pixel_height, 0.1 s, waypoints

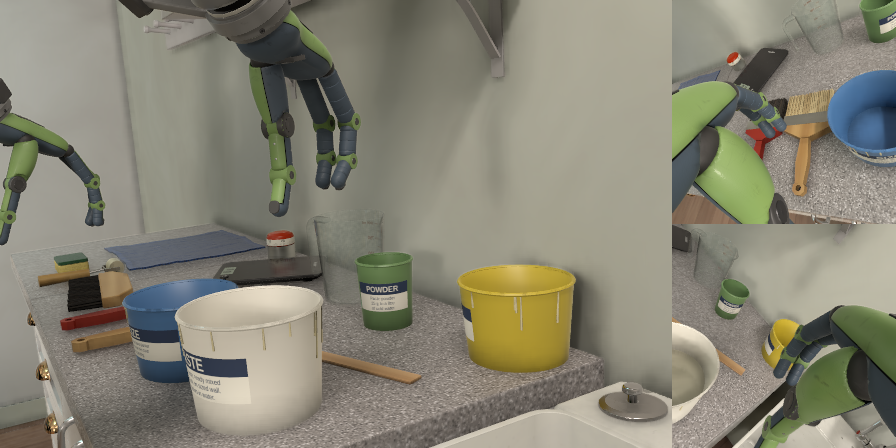R -30 66 609, 7 99 12, 54 -14 83, 64, tips 15 -3 145, 23 76 144, 6 76 144. L -385 126 902, 0 100 0, -55 0 -84, 118, tips 15 27 141, 23 -110 144, 6 -110 144. Camera 331, -1 17 99, 100 8 0

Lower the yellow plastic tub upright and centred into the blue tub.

R402187244513501490479t500513502i499494499m500496499 L033225205
